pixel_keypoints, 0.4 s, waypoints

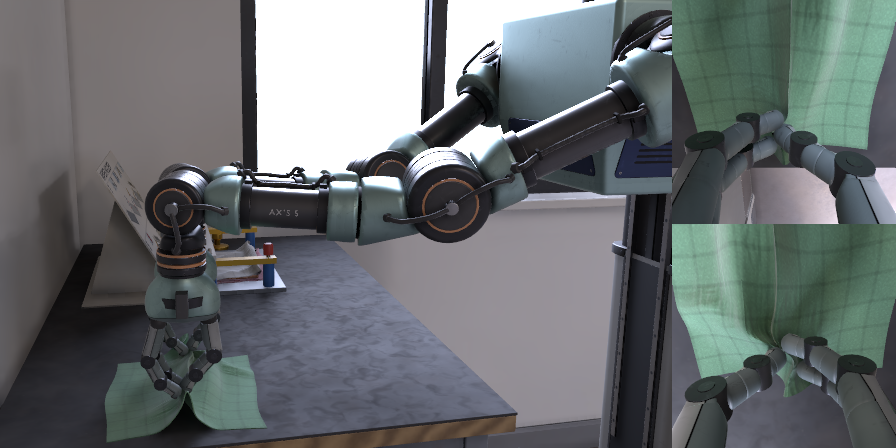R -225 178 1064, -1 99 15, -98 2 -19, 2, tips 0 -7 145, 12 6 147, -12 18 144. L -191 202 897, -2 97 23, 98 -2 18, 0, tips 0 1 143, 12 -8 146, -12 -13 145. Base. Camera 426, 1 -98 -19

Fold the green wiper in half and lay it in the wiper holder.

R349545497357661496345662497t500510495i500489495m500501500 L348595499358728499342729499t500494497i500510496m500502499 B500500500
